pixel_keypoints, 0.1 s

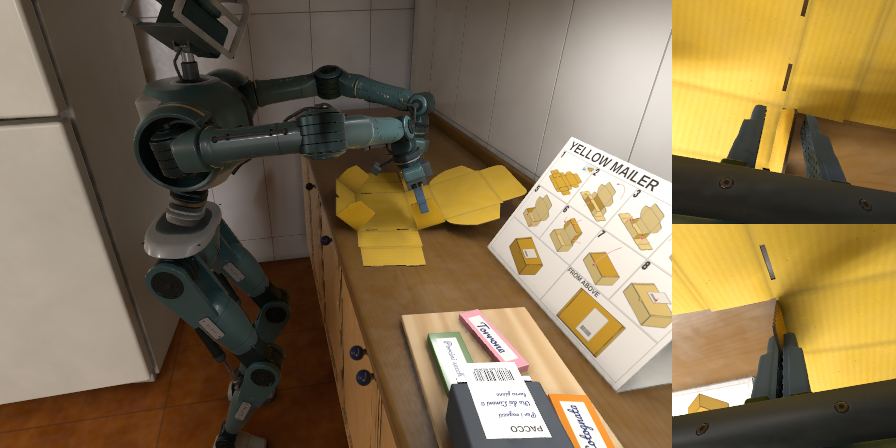R 223 -42 1065, 36 87 34, 5 -38 92, 2. L 208 -152 1258, -14 87 48, -2 -48 87, 34. Base. Camera 552, -2 -87 -49

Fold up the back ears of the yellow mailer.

R555418507579477504579474498 L577366500566418500569429500
